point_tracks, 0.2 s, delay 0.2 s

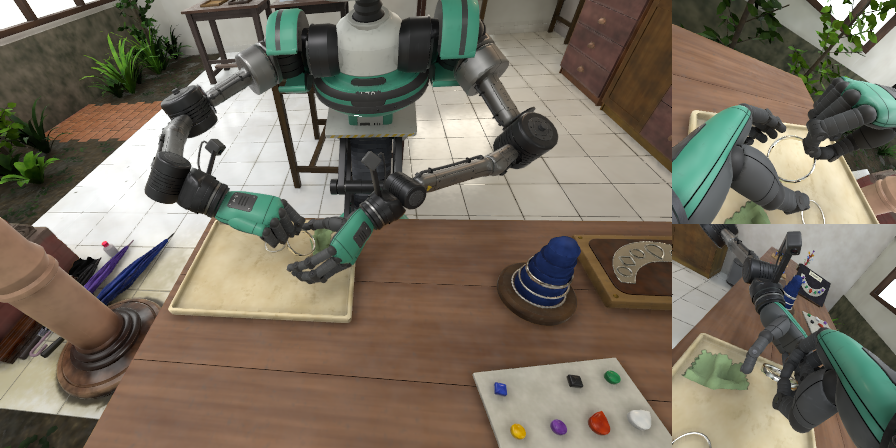R -86 24 576, 41 61 68, 89 -10 -44, 0, tips 18 41 106, 19 54 108, 6 45 63, -10 43 56, -22 42 51. L -66 43 584, -89 18 43, 14 -78 61, 81, tips 14 2 124, 21 -95 125, 4 -95 126, -13 -96 122, -27 -95 107. Base. Camera 515, -9 -71 -70
0: (250.9, 192.6, 0.494)
1: (284.5, 236.4, 0.580)
2: (293.4, 235.5, 0.572)
3: (0.018, 0.041, 0.106)
4: (0.019, 0.054, 0.108)
5: (0.006, 0.045, 0.063)
6: (-0.010, 0.043, 0.056)
7: (-0.022, 0.042, 0.051)
10: (358.5, 235.8, 0.533)
11: (305.6, 225.0, 0.615)
12: (294.3, 269.1, 0.553)
13: (0.014, 0.002, 0.124)
14: (0.021, -0.095, 0.125)
15: (0.004, -0.095, 0.126)
16: (-0.013, -0.096, 0.122)
17: (-0.027, -0.095, 0.107)
base: (0.000, 0.000, 0.000)

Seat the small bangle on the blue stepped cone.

0: (250.8, 192.5, 0.494)
1: (284.5, 236.3, 0.580)
2: (293.4, 235.4, 0.572)
3: (0.018, 0.043, 0.104)
4: (0.020, 0.049, 0.105)
5: (0.006, 0.044, 0.063)
7: (-0.021, 0.042, 0.050)
10: (362.2, 235.9, 0.528)
11: (307.7, 225.0, 0.605)
12: (297.3, 263.0, 0.555)
13: (0.015, -0.007, 0.124)
14: (0.021, -0.086, 0.125)
15: (0.004, -0.086, 0.126)
16: (-0.013, -0.087, 0.122)
17: (-0.027, -0.088, 0.109)
